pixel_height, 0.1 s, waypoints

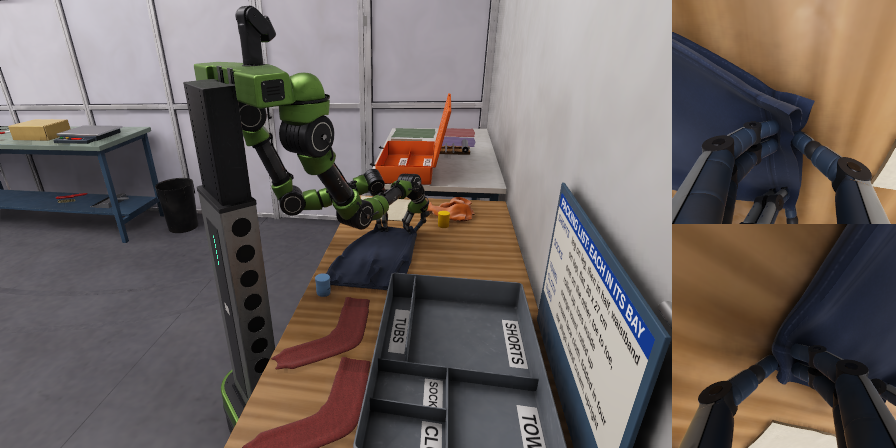R 291 829 1684, -17 98 8, -91 -13 -39, 13, tips 0 -15 146, 12 15 146, -12 15 147. L 173 828 1711, 11 98 -17, 31 13 94, 13, tips 0 17 146, 12 -14 146, -12 -13 147. Base. Camera 849, -2 42 91, 100 5 0

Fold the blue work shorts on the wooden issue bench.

R411229018499500501491t500506500i500496501m500494500 L383228017499500501489t500493499i500505500m500506499 B500500500
